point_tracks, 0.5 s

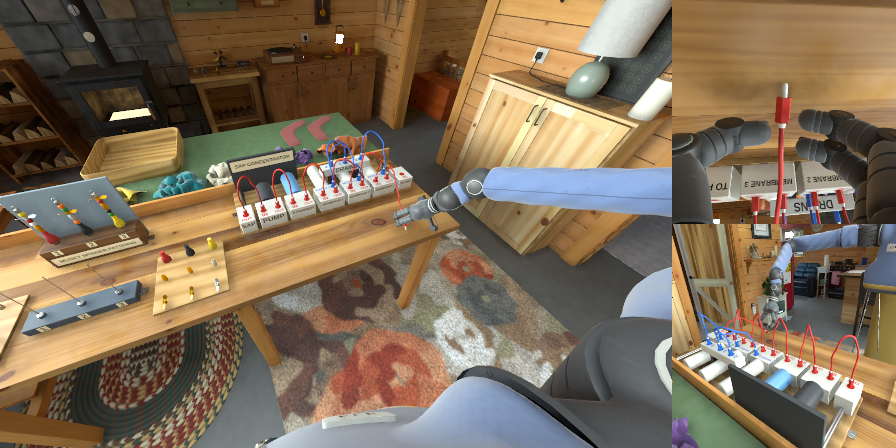R 284 -21 1035, -31 24 92, -91 20 -36, 24, tips 0 -24 159, 15 23 160, -15 23 160. Base. Head -16 46. Camera 761, 0 -70 -71
0: (421.5, 209.7, 0.924)
1: (407.7, 216.9, 1.043)
2: (399.0, 219.0, 1.027)
3: (0.000, -0.024, 0.159)
4: (0.015, 0.023, 0.160)
5: (-0.015, 0.023, 0.160)
base: (0.000, 0.000, 0.000)
head: (-0.279, 0.801)

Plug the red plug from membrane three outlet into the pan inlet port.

0: (419.4, 210.7, 0.937)
1: (404.7, 218.3, 1.053)
2: (398.7, 219.7, 1.042)
3: (0.000, -0.018, 0.159)
4: (0.015, 0.014, 0.160)
5: (-0.015, 0.014, 0.160)
